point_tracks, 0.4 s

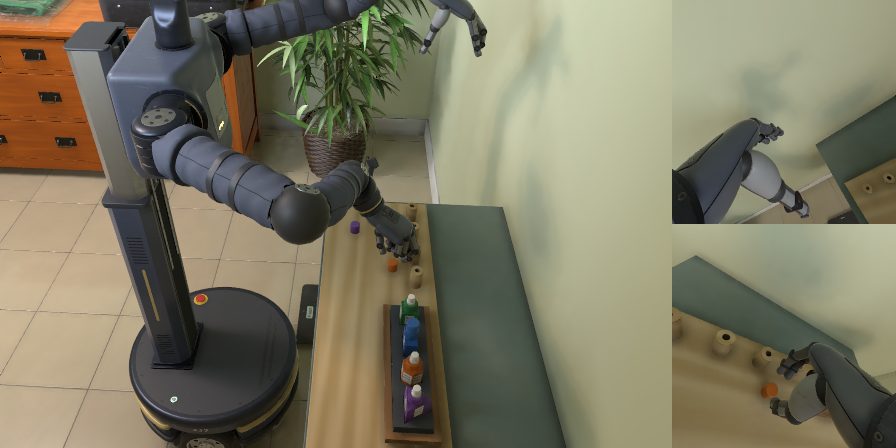R 133 64 1302, -1 75 66, 95 22 -23, 34, tips 14 22 124, 24 71 126, 6 72 126, -10 41 66, -21 39 59. L 249 -378 1236, -2 75 66, -100 -3 1, 96, tips 15 12 123, 21 -106 124, 4 -106 125, -13 -107 122, -28 -104 102. Base. Camera 985, 2 -75 -66
0: (397.8, 210.8, 1.222)
1: (381.7, 248.2, 1.308)
2: (404.9, 253.8, 1.296)
3: (0.014, 0.022, 0.124)
4: (0.024, 0.071, 0.126)
5: (0.006, 0.072, 0.126)
6: (-0.010, 0.041, 0.066)
7: (-0.021, 0.039, 0.059)
10: (458.9, -7.9, 1.157)
11: (423.2, 47.7, 1.237)
12: (476.9, 49.2, 1.236)
13: (0.015, 0.012, 0.123)
14: (0.021, -0.106, 0.124)
15: (0.004, -0.106, 0.125)
16: (-0.013, -0.107, 0.122)
17: (-0.028, -0.104, 0.102)
base: (0.000, 0.000, 0.000)

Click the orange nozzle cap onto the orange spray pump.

0: (397.3, 213.4, 1.228)
1: (381.3, 250.5, 1.313)
2: (404.4, 256.1, 1.301)
3: (0.015, 0.022, 0.124)
5: (0.006, 0.072, 0.125)
7: (-0.022, 0.040, 0.059)
10: (458.8, -7.8, 1.157)
11: (423.1, 47.8, 1.237)
12: (476.8, 49.3, 1.236)
